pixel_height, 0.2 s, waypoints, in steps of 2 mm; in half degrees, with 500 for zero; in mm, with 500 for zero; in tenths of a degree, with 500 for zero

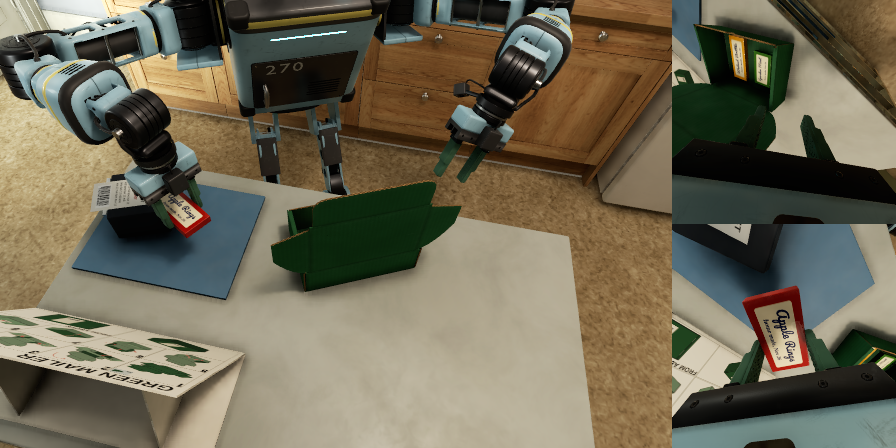R -265 681 519, 10 99 -9, 67 0 75, 56. L 248 645 600, -37 87 -32, 89 43 15, 50. Base. Camera 1714, 3 81 59, 100 -3 0

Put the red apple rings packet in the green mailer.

R216206516500526500490 L452175540483527500500 B500500500
